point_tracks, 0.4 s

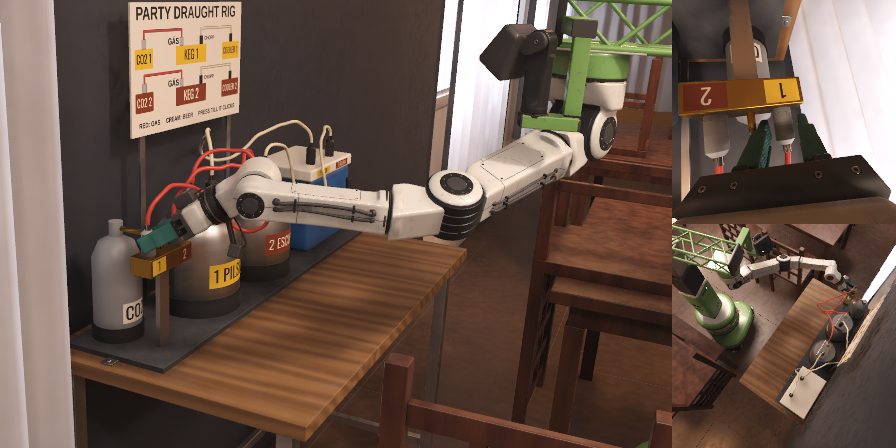R -328 28 1420, -87 44 23, -11 29 -95, 38. Camera 696, 6 -95 -29
0: (206.7, 208.7, 1.392)
1: (155.6, 233.7, 1.447)
2: (145.0, 243.6, 1.392)

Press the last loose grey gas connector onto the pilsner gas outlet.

0: (222.9, 198.5, 1.384)
1: (171.0, 224.0, 1.439)
2: (160.9, 233.7, 1.384)
